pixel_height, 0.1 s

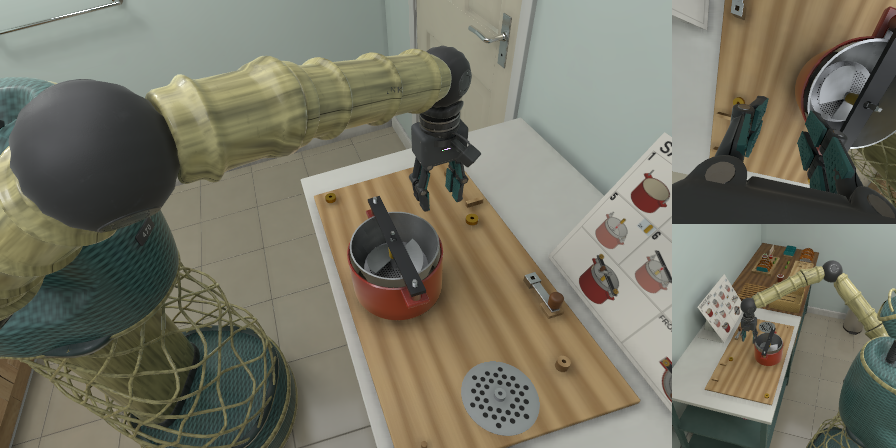R 105 558 591, 0 100 -1, -97 0 -25, 52. Camera 747, -11 72 69, 99 16 0

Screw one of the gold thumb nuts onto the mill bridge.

R455189156500500499500
